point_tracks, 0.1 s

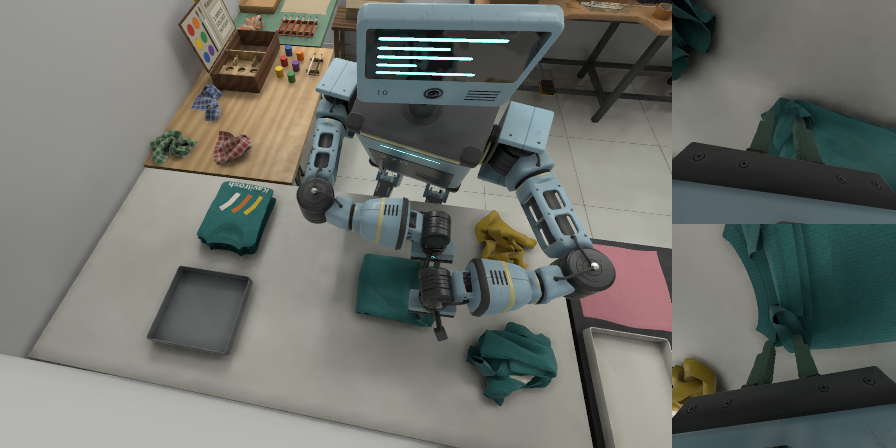R 278 124 971, 15 54 83, -97 -8 23, 26. L 255 250 898, 15 53 84, -97 -7 22, 26. Base. Camera 1741, -3 -52 -86
0: (431.9, 245.4, 0.872)
1: (436.2, 265.5, 0.966)
2: (420.2, 263.8, 0.977)
10: (431.6, 299.4, 0.798)
11: (418.8, 312.7, 0.903)
12: (436.2, 314.9, 0.893)
base: (0.000, 0.000, 0.000)

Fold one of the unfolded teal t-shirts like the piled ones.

0: (438.1, 245.4, 0.867)
1: (444.0, 265.8, 0.959)
2: (426.8, 264.2, 0.972)
10: (438.5, 299.8, 0.792)
11: (425.9, 313.5, 0.897)
12: (444.8, 315.7, 0.885)
